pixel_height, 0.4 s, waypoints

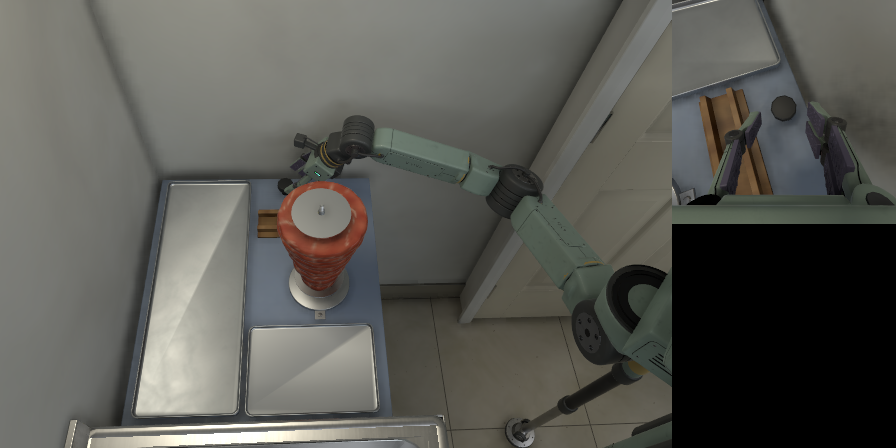R -55 1021 791, -55 82 17, 30 0 95, 58. Base. Camera 1089, 4 84 54, 100 -4 0

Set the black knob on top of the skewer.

R285184033 B500500500
